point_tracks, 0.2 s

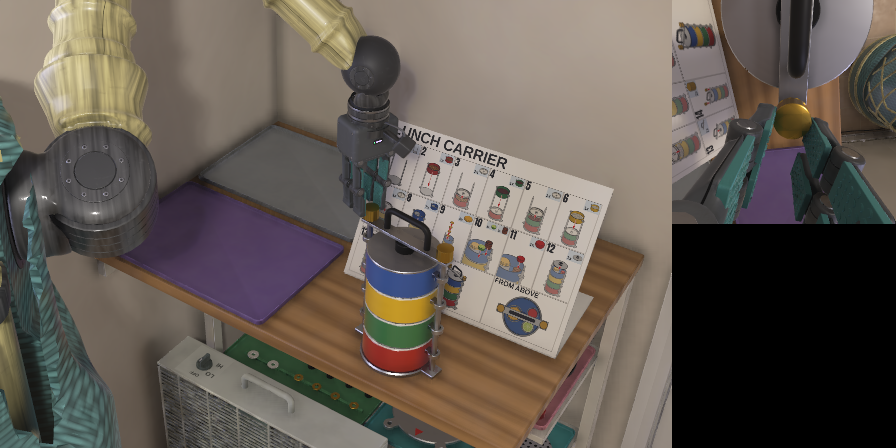R 45 -44 1521, -2 81 59, -84 30 -44, 25. Base. Camera 1985, 2 -81 -59
0: (366.5, 130.8, 1.450)
1: (375.0, 191.7, 1.531)
2: (351.7, 199.8, 1.511)
base: (0.000, 0.000, 0.000)

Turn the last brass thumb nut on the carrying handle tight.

0: (371.6, 131.1, 1.452)
1: (381.5, 195.6, 1.525)
2: (355.4, 196.4, 1.521)
